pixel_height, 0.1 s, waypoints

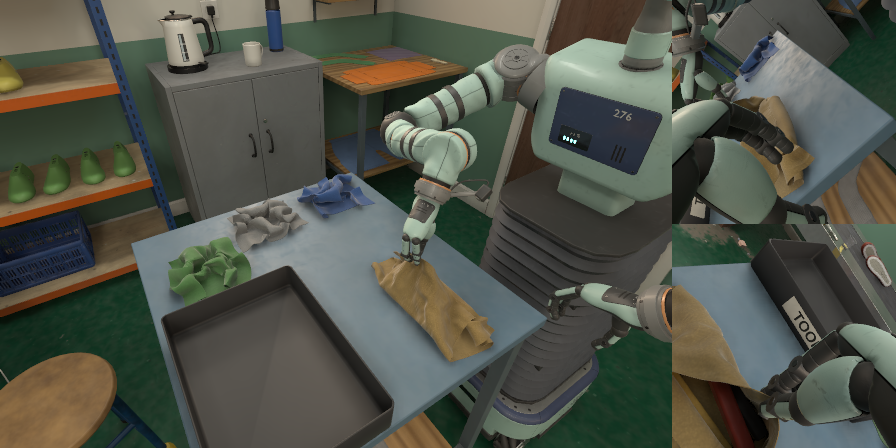R 144 478 522, 1 100 2, -66 3 -75, 0, tips 13 35 105, 19 41 105, 4 39 106. L 358 464 353, -8 99 12, 55 14 -82, 48, tips 13 -9 104, 18 -69 106, 4 -70 105. Base. Camera 576, -1 60 80, 100 1 0

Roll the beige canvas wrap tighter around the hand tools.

R414254106499501501501t502525489i496485492m500493496 L578327112500500500501t500500500i500500500m500500500 B500500500
